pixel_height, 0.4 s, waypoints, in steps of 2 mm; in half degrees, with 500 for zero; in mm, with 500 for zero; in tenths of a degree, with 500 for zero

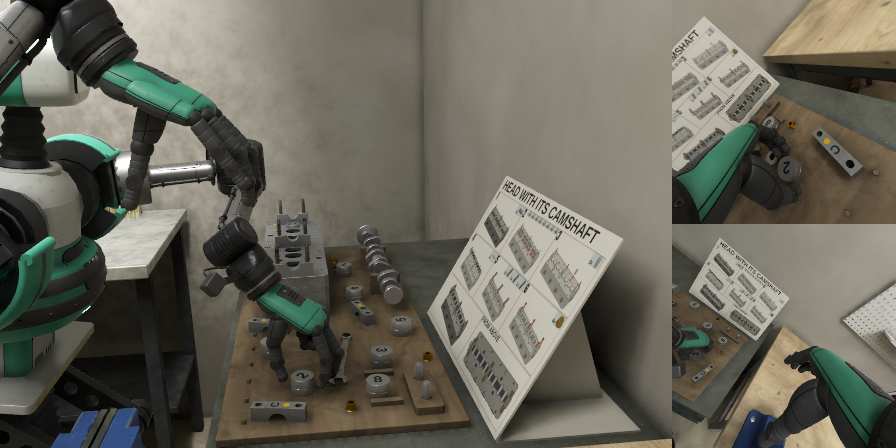R -152 127 615, 1 100 0, 100 0 7, 96, tips 15 -12 123, 21 106 124, 4 106 125, -13 107 122, -28 104 102. L -70 452 841, 0 100 0, -96 0 27, 47, tips 15 -16 125, 24 -78 126, 6 -78 125, -10 -40 66, -22 -39 59. Base. Camera 1341, -1 26 97, 100 5 0

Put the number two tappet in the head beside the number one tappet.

R189194607t500500500 L302375444500500500490t500495500i500506500m500505500r500500500l500500500 B500500500
